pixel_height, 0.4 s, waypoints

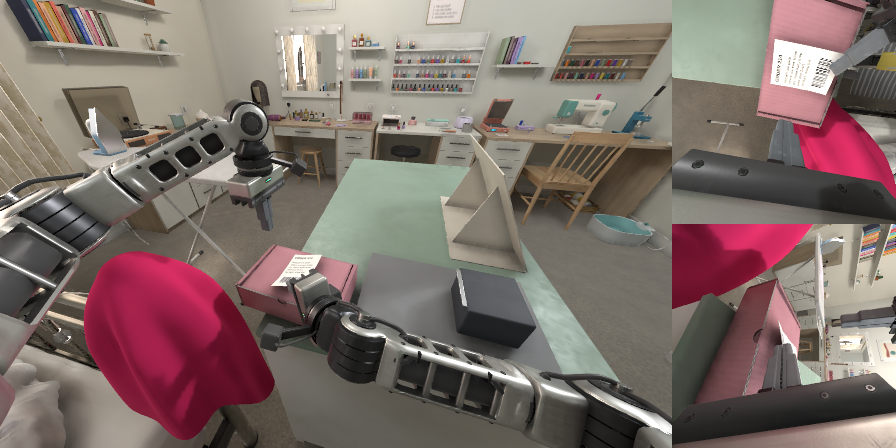R -86 358 306, -53 36 77, -21 -93 29, 0. L -151 275 407, 0 100 0, -34 0 -94, 0. Base. Head 16 34. Camera 453, 0 56 83, 100 0 0

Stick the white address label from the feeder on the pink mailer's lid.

R293285096500500500499 L271230165500500500540 B500500500
